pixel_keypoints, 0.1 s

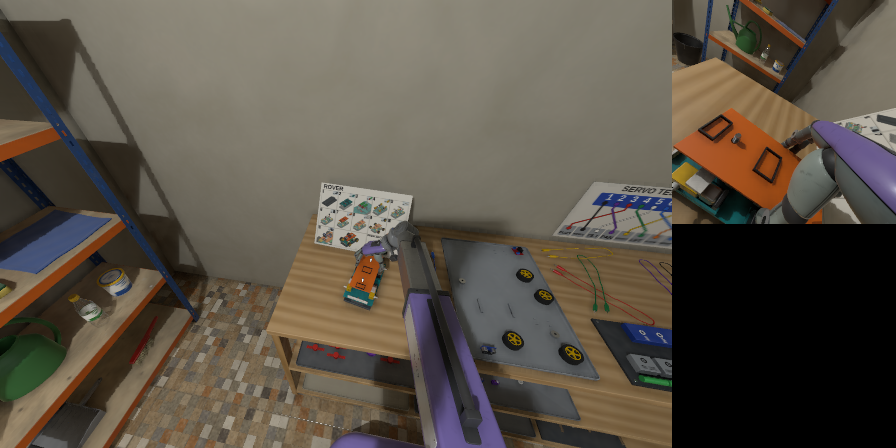R 131 170 1006, -3 80 60, -92 -25 29, 79, tips 15 -1 122, 24 93 122, 6 93 123, -8 29 65, -17 31 57. Base. Camera 1680, 0 -76 -65

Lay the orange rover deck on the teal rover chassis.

R534528501541567503521557499t501509500i500494500m500497500r500500499l500500501 B500500500
